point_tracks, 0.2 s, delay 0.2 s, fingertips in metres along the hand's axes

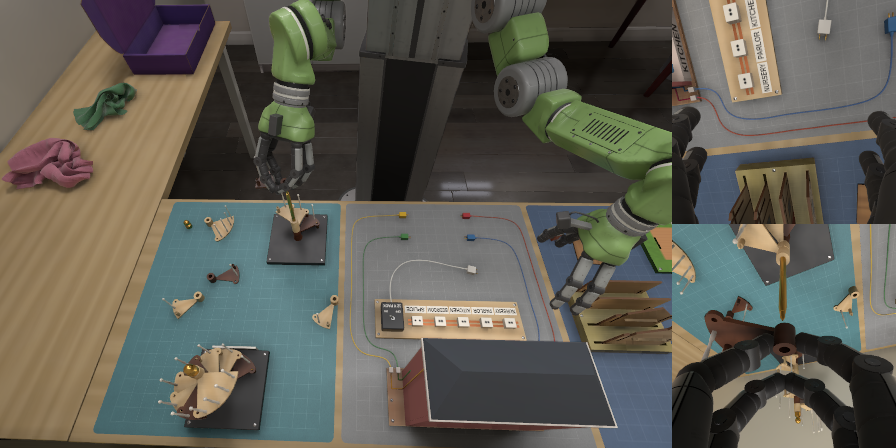R -105 -77 642, -19 85 49, 92 33 -23, 12, tips 18 -13 146, 18 15 146, -18 6 146, -18 -5 146. L 421 87 636, -16 61 78, 23 -75 63, 126, tips 18 74 147, 18 -74 147, -18 -74 147, -18 74 147. Base. Camera 734, -3 -54 -84
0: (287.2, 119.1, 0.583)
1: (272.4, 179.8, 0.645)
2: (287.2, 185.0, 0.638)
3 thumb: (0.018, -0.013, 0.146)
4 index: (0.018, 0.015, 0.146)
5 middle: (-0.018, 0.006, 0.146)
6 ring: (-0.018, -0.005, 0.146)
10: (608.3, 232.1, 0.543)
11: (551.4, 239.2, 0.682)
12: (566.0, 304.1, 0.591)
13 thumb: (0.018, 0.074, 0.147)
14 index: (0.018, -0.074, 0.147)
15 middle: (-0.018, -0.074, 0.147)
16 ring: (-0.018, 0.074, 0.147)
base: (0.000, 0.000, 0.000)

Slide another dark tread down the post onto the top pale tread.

0: (286.9, 118.9, 0.585)
1: (274.8, 180.2, 0.647)
2: (284.0, 183.4, 0.642)
3 thumb: (0.018, -0.009, 0.144)
4 index: (0.018, 0.010, 0.144)
5 middle: (-0.018, 0.002, 0.144)
6 ring: (-0.018, -0.001, 0.144)
10: (608.3, 232.3, 0.543)
11: (551.4, 239.4, 0.682)
12: (566.1, 304.3, 0.591)
